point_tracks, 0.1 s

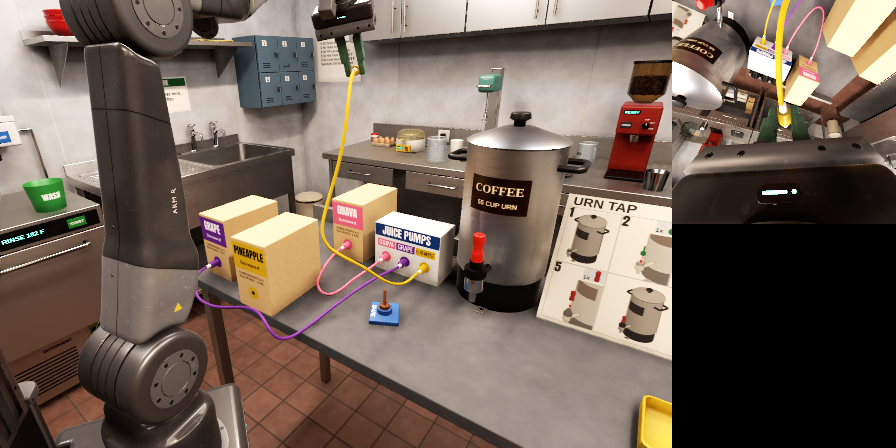R 39 -317 766, 24 67 70, -96 7 27, 17. Camera 1396, -4 -92 -38
0: (340.3, 3.4, 0.682)
1: (363.1, 65.4, 0.761)
2: (345.2, 68.8, 0.771)

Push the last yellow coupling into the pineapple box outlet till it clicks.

0: (311.7, -8.0, 0.698)
1: (338.0, 54.2, 0.770)
2: (329.4, 56.3, 0.779)
